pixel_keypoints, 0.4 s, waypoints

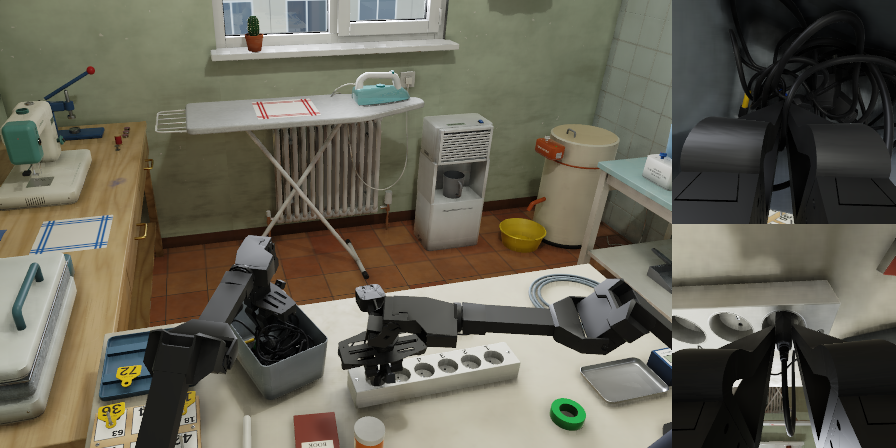R 74 275 1018, -7 66 75, -97 14 -21, 13. L -142 216 1117, 0 85 52, 77 34 -55, 0. Camera 789, 1 -87 -48

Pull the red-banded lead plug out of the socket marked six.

R548673500545720499533723501 L424591503431664501424660499
